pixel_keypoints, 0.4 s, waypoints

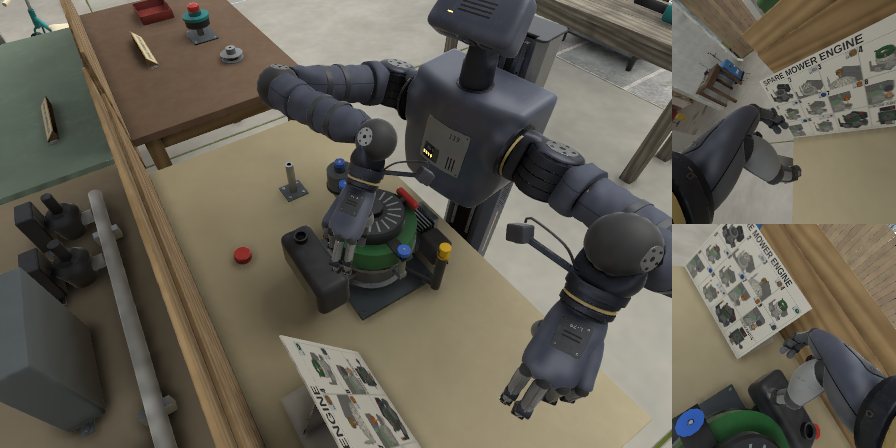R 33 59 774, 0 68 74, -49 65 -59, 60, tips 15 10 124, 24 84 125, 6 84 125, -10 41 66, -21 39 60. L 257 210 551, 4 64 76, 57 -65 51, 63, tips 15 -8 124, 24 -85 125, 6 -85 125, -10 -40 66, -21 -39 60. Base. Camera 1639, -4 -65 -76

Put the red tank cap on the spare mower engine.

R453440570470484563447526564t500499500i500500500m500500500r500500500l500500500 L718671500t500500500i500500500m500499500r500500500l500500500 B500500500
